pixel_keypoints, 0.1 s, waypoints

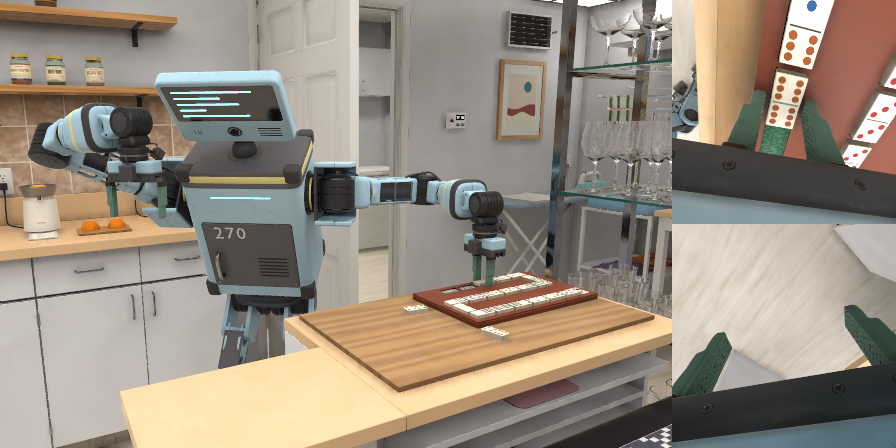R -465 -27 1287, 1 98 18, 99 2 -14, 110. L 404 152 1502, 1 98 17, 48 15 -86, 36. Base. Camera 470, -1 -98 -18

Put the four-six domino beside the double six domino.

L648509498653578496637569500 B500500500
